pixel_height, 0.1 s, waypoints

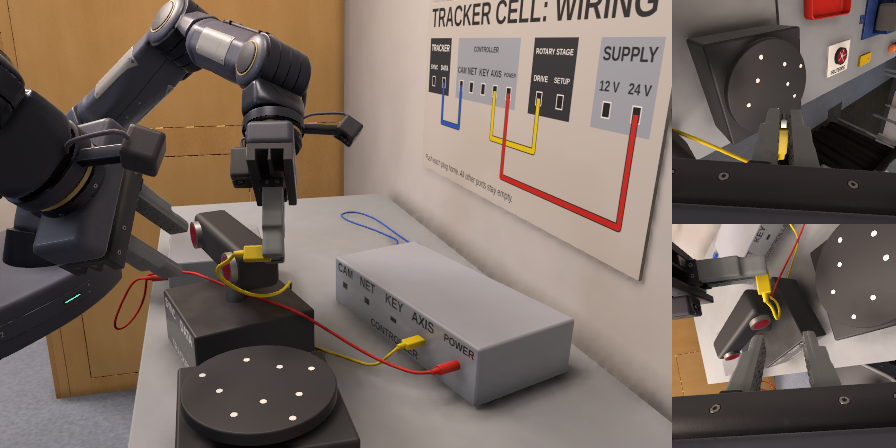R -153 179 498, 36 66 66, -2 71 -70, 34. L -64 205 560, 4 76 -64, 2 -64 -76, 8. Base. Camera 415, 0 30 95, 100 0 0

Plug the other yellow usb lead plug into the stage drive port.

R167244236500500500500 L243252210494504500492 B500500500
